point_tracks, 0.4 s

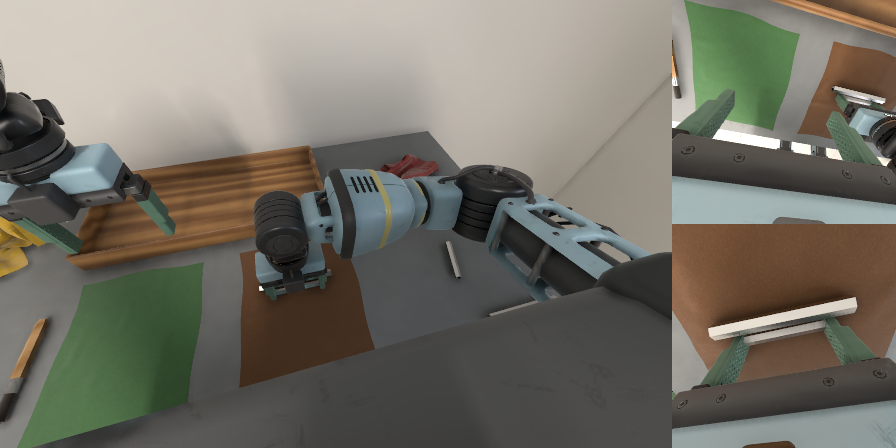R -78 129 515, 0 62 78, 97 -19 15, 89. L -295 14 346, 0 62 78, 97 -19 15, 110. Base. Head -14 52. Camera 499, 0 -62 -78
0: (288.2, 256.0, 0.421)
1: (269.5, 292.8, 0.507)
2: (322.8, 280.6, 0.523)
10: (38.3, 161.9, 0.252)
11: (169.9, 223.7, 0.356)
12: (65.2, 242.9, 0.336)
base: (0.000, 0.000, 0.000)
head: (-0.250, 0.901)

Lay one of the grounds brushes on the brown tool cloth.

0: (288.3, 256.0, 0.421)
1: (266.0, 293.6, 0.506)
2: (326.1, 279.8, 0.525)
